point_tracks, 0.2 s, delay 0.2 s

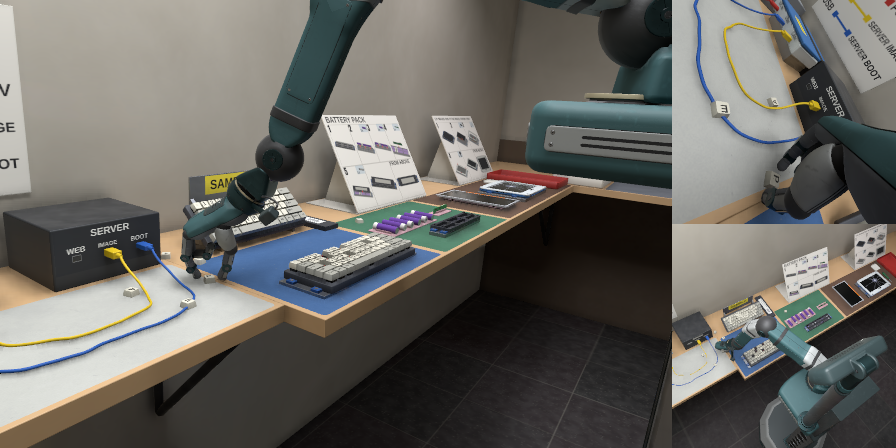R -216 82 835, -8 90 43, -100 -5 -6, 15, tips 15 25 124, 15 67 125, 6 44 73. Camera 1138, 6 -97 -25
0: (205.3, 206.8, 0.783)
1: (218.3, 271.8, 0.836)
2: (197.4, 270.8, 0.834)
3: (0.015, 0.025, 0.124)
4: (0.015, 0.067, 0.125)
5: (0.006, 0.044, 0.073)

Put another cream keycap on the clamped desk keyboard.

0: (222.8, 201.8, 0.833)
1: (216.2, 273.4, 0.828)
2: (201.5, 268.3, 0.846)
4: (0.015, 0.068, 0.125)
5: (0.006, 0.044, 0.074)
